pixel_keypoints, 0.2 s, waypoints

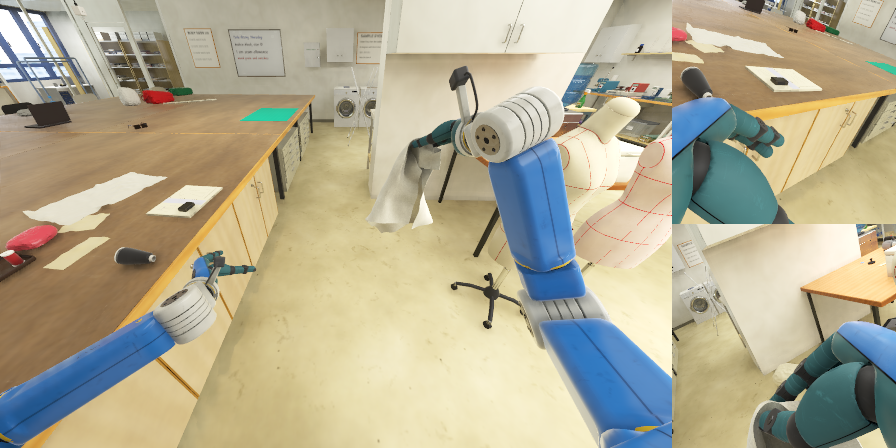R 186 -179 499, -59 1 81, 74 -39 54, 0, tips 17 41 124, 17 55 125, 6 45 63. L -271 101 596, 38 -6 92, 90 26 -35, 96, tips 15 12 123, 21 -106 124, 4 -106 125. Base. Head 0 36. Camera 1402, 0 -81 -59

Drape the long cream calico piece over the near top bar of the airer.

R642349495579380496584378496t500512495i502485494m500500500 L354572497415566497383545497 B556500509
